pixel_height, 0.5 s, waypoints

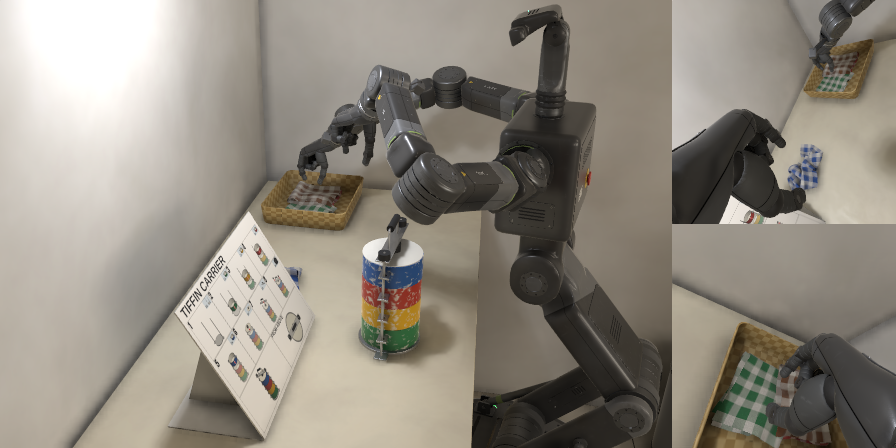R -70 817 1966, -5 100 1, -88 -5 47, 21, tips 15 22 124, 15 72 125, 6 44 74, -10 40 66, -21 39 60. L 44 572 1517, -5 100 7, 60 9 -80, 36, tips 15 -11 124, 15 -82 126, 7 -43 74, -10 -40 66, -22 -39 60. Base. Camera 954, 0 44 90, 100 0 0

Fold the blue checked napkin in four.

R311195127498486495501t500500500i500500500m500500500r500501500l500500501 L355153383500500500501t500500500i500500500m500500500r500500500l500500500
